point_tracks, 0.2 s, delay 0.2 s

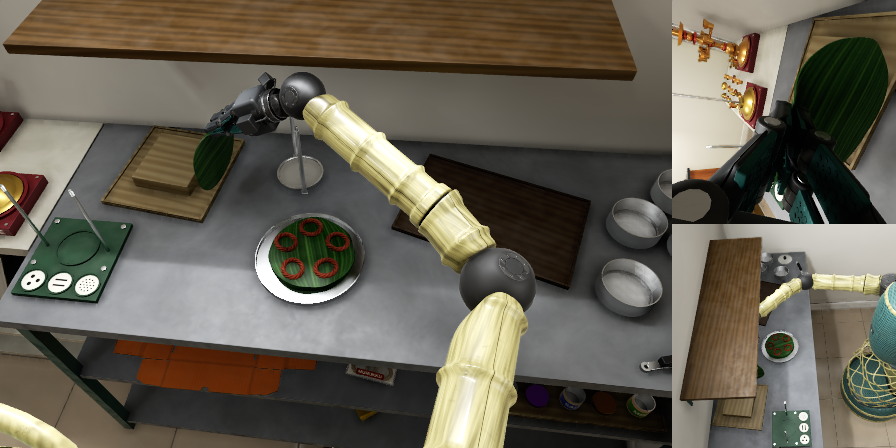R -249 -209 1113, -81 12 57, 51 63 59, 2. Base. Camera 958, -4 -62 -78
0: (258.2, 109.8, 1.045)
1: (213.1, 119.9, 1.107)
2: (219.7, 127.5, 1.120)
base: (0.000, 0.000, 0.000)

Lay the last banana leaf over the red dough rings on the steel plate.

0: (284.4, 136.7, 0.989)
1: (235.1, 146.3, 1.049)
2: (241.3, 153.6, 1.061)
